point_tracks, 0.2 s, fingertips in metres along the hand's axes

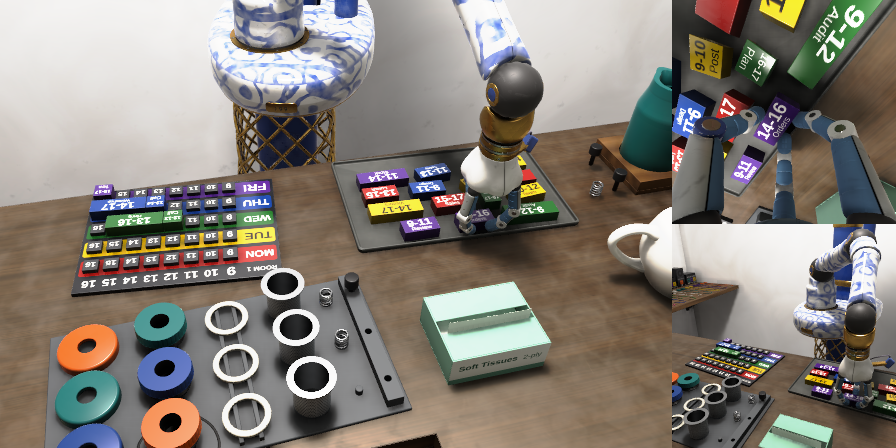R 232 -7 1037, -3 69 72, 22 71 -67, 32, tips 0 -33 147, 17 10 147, -16 10 148. Base. Camera 706, 1 -75 -66
0: (493.0, 163.1, 0.950)
1: (471.8, 208.0, 1.054)
2: (483.4, 230.4, 1.020)
3 thumb: (0.000, -0.033, 0.147)
4 index: (0.017, 0.010, 0.147)
5 middle: (-0.016, 0.010, 0.148)
base: (0.000, 0.000, 0.000)

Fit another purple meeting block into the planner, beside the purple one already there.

0: (493.0, 163.3, 0.951)
1: (472.2, 208.9, 1.053)
2: (482.9, 229.7, 1.021)
3 thumb: (0.000, -0.032, 0.144)
4 index: (0.014, 0.008, 0.146)
5 middle: (-0.015, 0.008, 0.146)
